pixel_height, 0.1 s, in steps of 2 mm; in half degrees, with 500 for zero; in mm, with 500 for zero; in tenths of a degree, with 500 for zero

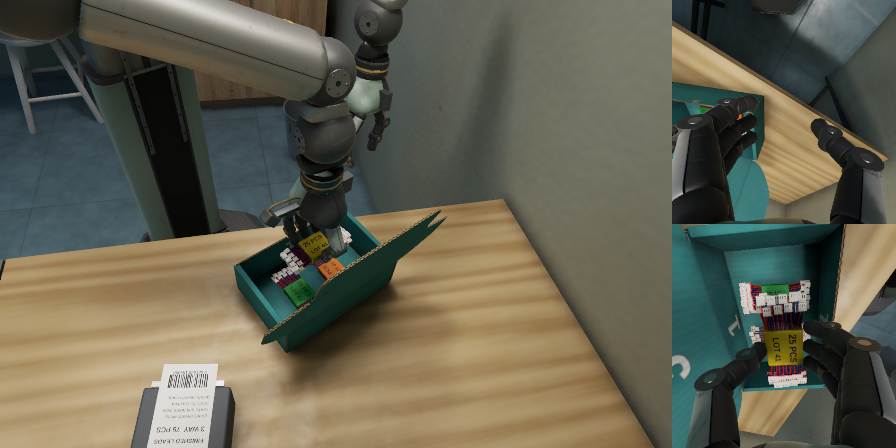R 17 593 439, 0 100 0, -63 0 78, 38, tips 0 -28 145, 23 29 147, 0 28 146, -23 29 146. L 90 562 645, -2 98 -19, 77 14 63, 60, tips 0 40 145, 23 -38 146, 0 -38 147, -23 -38 146. Base. Camera 1515, 7 77 63, 100 -9 0

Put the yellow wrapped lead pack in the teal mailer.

R315245457500500500485t500509497i500494499m500496499r500494499 L357148476500500500501t500500500i500500500m500500500r500500500 B500500500
